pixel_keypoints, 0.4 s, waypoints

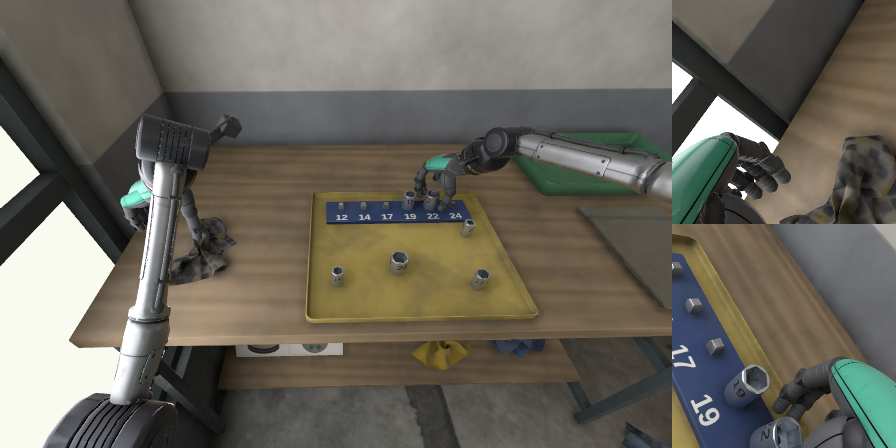R 221 -59 703, 0 70 72, -53 -61 59, 45, tips 15 17 124, 23 76 126, 6 77 125, -10 39 65, -22 39 60. L -270 2 531, -1 71 70, 87 35 -35, 60, tips 15 -9 124, 21 -84 126, 4 -85 125, -12 -85 122, -28 -87 109. Base. Head -1 39. Camera 488, 0 -71 -70

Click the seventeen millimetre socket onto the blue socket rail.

R609383481605463486586443481t500500501i500501500m500500500r500501501l500500500 L317413502362513501330489501t500500500i500500500m499501500r500500500l500500500 B500500500 E500499
